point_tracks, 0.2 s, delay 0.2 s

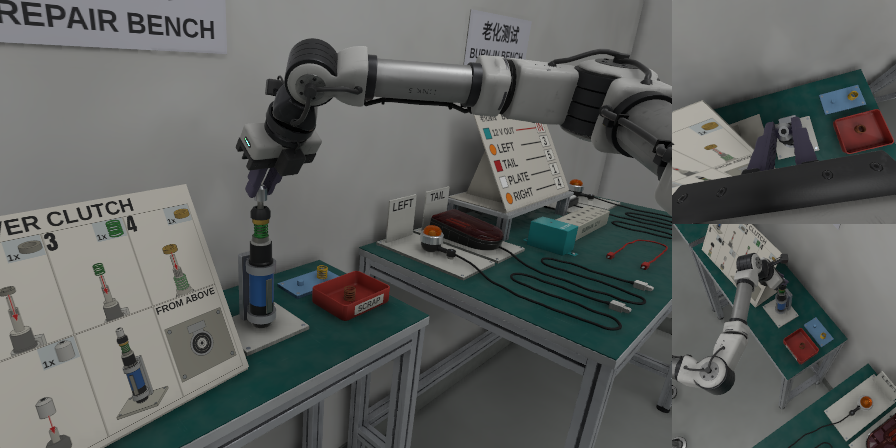R -121 -59 735, -41 59 69, 77 -18 61, 20. Camera 1204, 4 -94 -33
0: (284.4, 131.5, 0.652)
1: (248.4, 187.9, 0.723)
2: (270.2, 184.5, 0.747)

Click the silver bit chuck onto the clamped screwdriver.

0: (284.8, 145.7, 0.659)
1: (254.7, 199.2, 0.736)
2: (265.4, 197.4, 0.748)
